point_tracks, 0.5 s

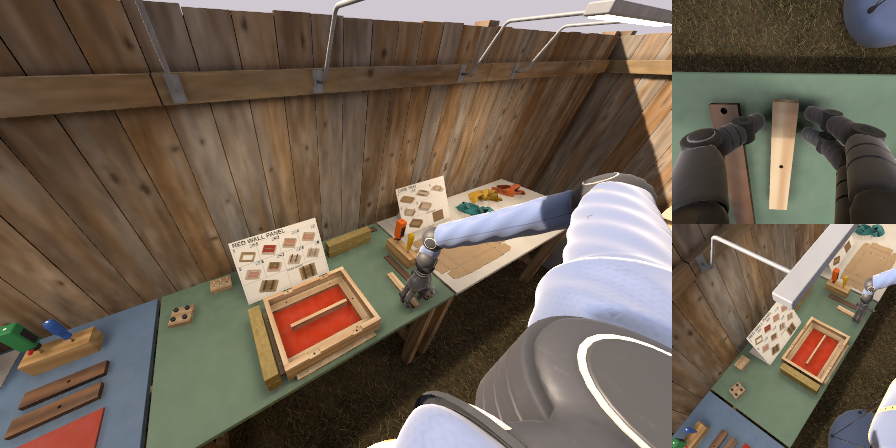R 359 347 1035, 1 80 60, -91 26 -33, 50, tips 0 -37 177, 15 36 178, -15 35 178. Base. Camera 929, 0 -80 -60
0: (418.2, 281.4, 0.963)
1: (418.7, 295.4, 1.047)
2: (406.7, 301.0, 1.023)
3: (0.000, -0.037, 0.177)
4: (0.015, 0.036, 0.178)
5: (-0.015, 0.035, 0.178)
base: (0.000, 0.000, 0.000)

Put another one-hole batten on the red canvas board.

0: (418.0, 282.5, 0.967)
1: (417.7, 296.4, 1.049)
2: (407.0, 301.5, 1.028)
3: (0.000, -0.031, 0.177)
4: (0.015, 0.031, 0.178)
5: (-0.015, 0.030, 0.178)
